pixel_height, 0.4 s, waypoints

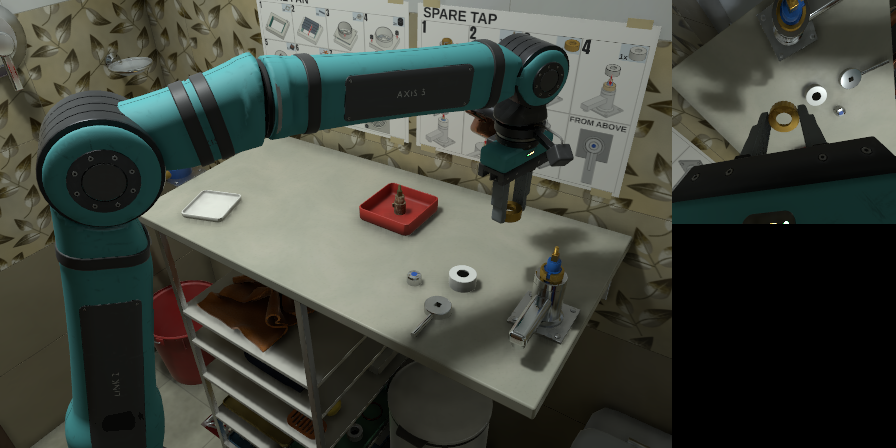R 238 494 738, 0 100 1, -80 0 -61, 38. Camera 629, -4 56 83, 100 7 0

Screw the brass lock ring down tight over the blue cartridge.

R554229160500471500462
